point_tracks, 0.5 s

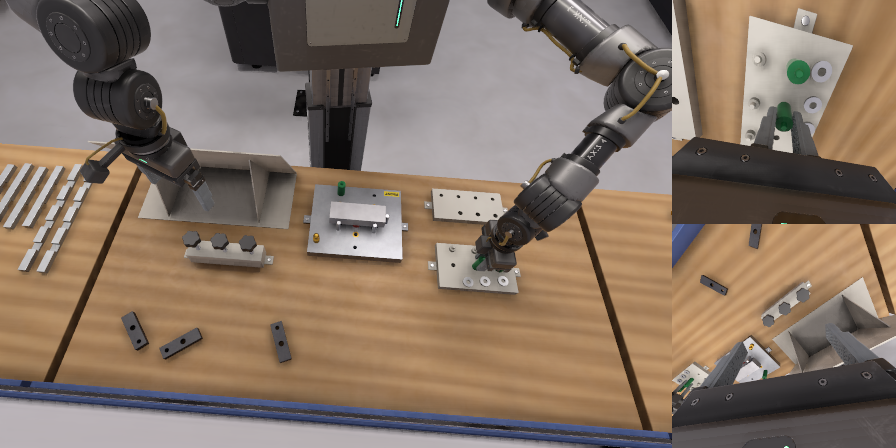R -279 -62 621, -3 48 88, -88 -42 20, 110. L 369 96 879, -3 48 88, -7 87 -48, 21. Base. Camera 857, 3 -48 -88
0: (149.9, 142.6, 0.516)
1: (208.6, 203.4, 0.608)
2: (151.0, 174.2, 0.634)
10: (502.0, 240.2, 0.773)
11: (481.5, 268.4, 0.869)
12: (479.4, 253.4, 0.889)
base: (0.000, 0.000, 0.000)

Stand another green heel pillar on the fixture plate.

0: (149.9, 142.6, 0.516)
1: (208.6, 203.3, 0.608)
2: (151.0, 174.2, 0.634)
10: (478.0, 226.8, 0.741)
11: (459.0, 253.8, 0.841)
12: (458.1, 246.3, 0.851)
